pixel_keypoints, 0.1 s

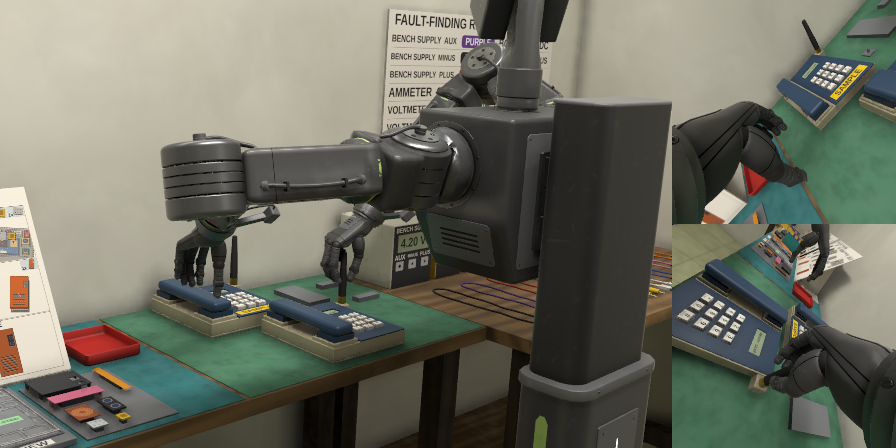R 14 99 1671, -7 98 20, -87 3 -49, 16, tips 13 25 104, 20 54 106, 5 53 105, -8 34 55, -18 33 50. L -211 99 1451, -5 98 21, 56 20 -80, 60, tips 12 -3 105, 17 -75 105, 4 -76 106, -11 -76 102, -22 -76 91. Base. Camera 526, 5 -98 -21

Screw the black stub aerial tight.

R511484500516576501497578499t500501500i500499500m500500500r500500500l501500500 L372482500383599499360579501t500500500i500500500m500500500r500500500l500499500 B500500500
